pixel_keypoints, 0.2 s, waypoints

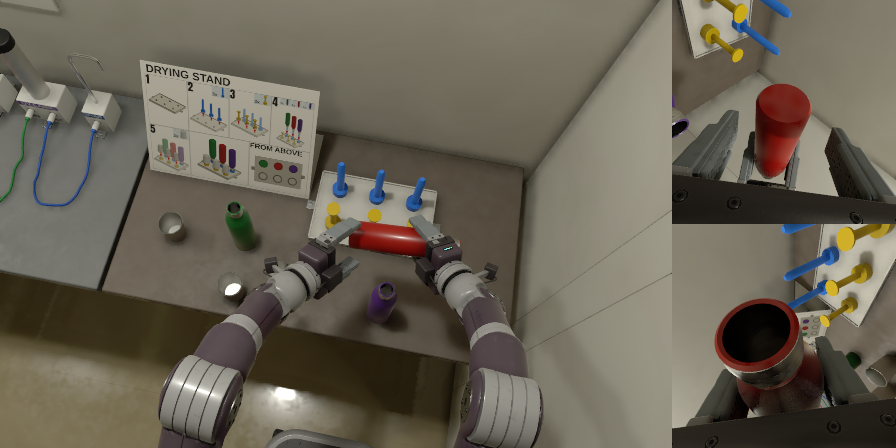R 158 23 1160, -39 -55 74, 0 80 60, 59. L 29 39 1133, 65 -44 62, 1 -81 -59, 84. Base. Camera 2193, 2 -37 -93

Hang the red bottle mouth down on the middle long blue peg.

R611572500580494501577537498 L483566516525488515523552514 B500500500
